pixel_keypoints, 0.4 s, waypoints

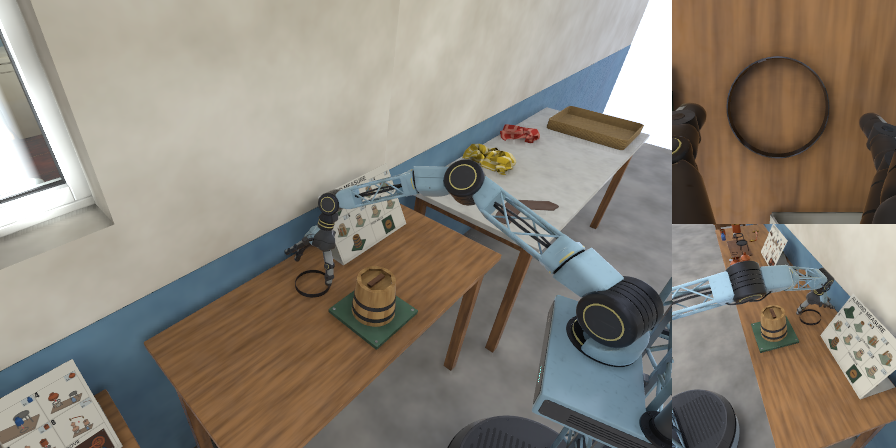R -88 167 1551, -27 88 38, -70 -45 56, 152, tips 0 -89 176, 30 121 160, 0 87 178, -30 123 159. Base. Camera 1130, 2 -81 -59

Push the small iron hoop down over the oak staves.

R484530507492590505460552508t500499500i500504496m500500500r500502498
